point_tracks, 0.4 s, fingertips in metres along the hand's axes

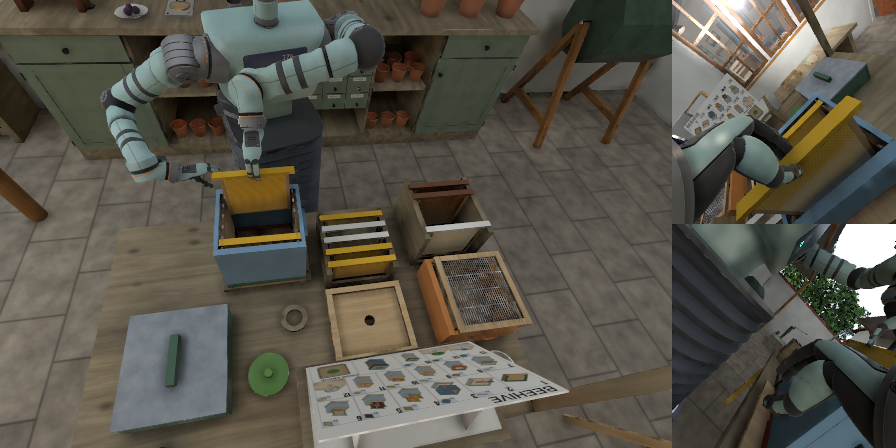R -382 -134 1049, 39 42 82, 89 -41 -21, 30, tips 12 17 105, 18 60 105, 4 60 106. L -215 -136 861, -9 56 83, -18 -82 54, 15, tips 13 -25 105, 18 -52 106, 3 -53 105. Base. Camera 985, 8 -56 -82
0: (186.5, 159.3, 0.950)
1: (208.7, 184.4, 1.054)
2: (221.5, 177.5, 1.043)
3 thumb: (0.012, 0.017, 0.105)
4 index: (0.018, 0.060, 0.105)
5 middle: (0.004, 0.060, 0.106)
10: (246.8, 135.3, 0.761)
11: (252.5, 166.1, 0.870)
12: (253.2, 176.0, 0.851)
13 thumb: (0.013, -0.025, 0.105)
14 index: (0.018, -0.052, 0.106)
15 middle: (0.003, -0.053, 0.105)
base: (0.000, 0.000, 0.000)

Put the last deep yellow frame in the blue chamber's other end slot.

0: (186.5, 159.3, 0.950)
1: (208.7, 184.4, 1.054)
2: (221.6, 177.4, 1.043)
3 thumb: (0.013, 0.017, 0.105)
4 index: (0.017, 0.060, 0.105)
5 middle: (0.004, 0.061, 0.106)
10: (251.2, 158.2, 0.822)
11: (256.1, 186.3, 0.927)
12: (256.5, 192.0, 0.916)
13 thumb: (0.016, -0.042, 0.099)
14 index: (0.017, -0.039, 0.102)
15 middle: (0.003, -0.048, 0.103)
base: (0.000, 0.000, 0.001)
